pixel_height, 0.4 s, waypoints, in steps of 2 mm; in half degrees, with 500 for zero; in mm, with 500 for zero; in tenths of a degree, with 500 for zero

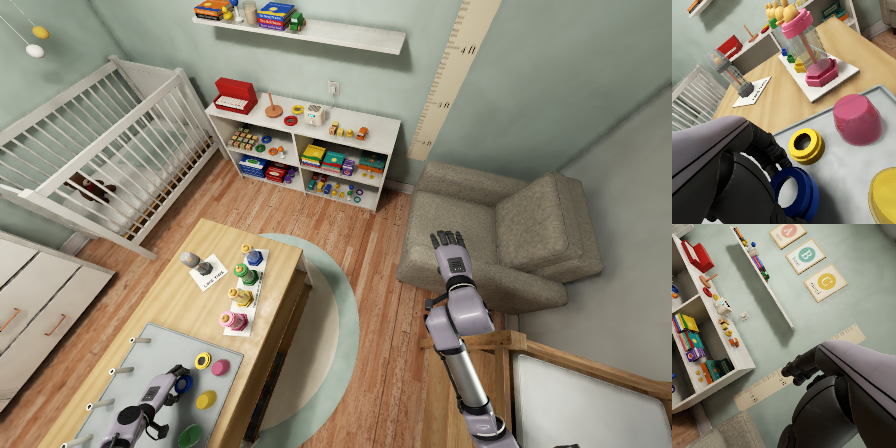R 315 637 248, 29 82 49, -19 -45 87, 96, tips 15 -12 123, 26 105 124, 5 106 125, -16 106 122, -40 102 103. L -542 962 -110, 0 100 0, 4 0 -100, 47, tips 15 -14 125, 23 -77 125, 5 -76 125, -11 -40 60, -27 -38 55. Base. Camera 1800, 0 87 49, 100 0 0

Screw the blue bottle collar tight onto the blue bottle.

R439253582499501501500 L179357439501501500486t501482498i499509499m500509498r500499497l500500499 B499500500
